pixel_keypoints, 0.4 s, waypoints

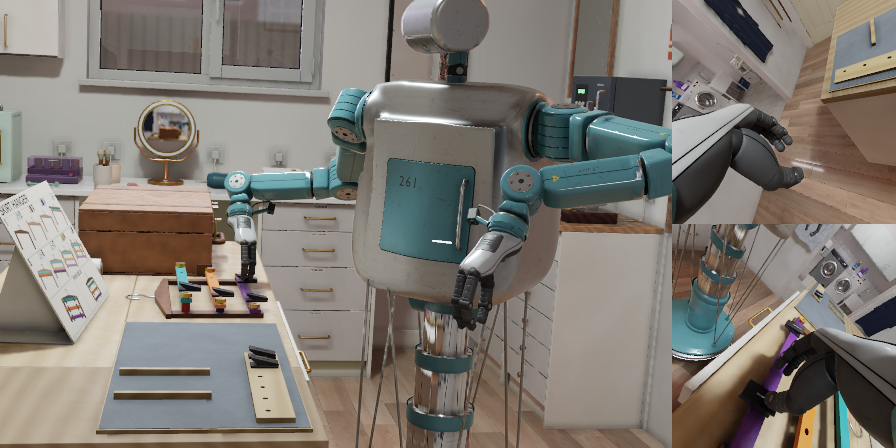R -221 118 2272, -6 99 15, 19 16 -97, 35, tips 15 22 124, 24 71 125, 6 72 125. L 218 148 1454, -5 99 15, 59 -9 81, 34, tips 15 -22 124, 23 -72 125, 7 -72 125. Base. Camera 530, 5 -99 -15

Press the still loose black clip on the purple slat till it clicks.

R411509503408578504410586501t500500500i500500500m500500500 L641526500644634499629642502t500500500i500500500m500500500
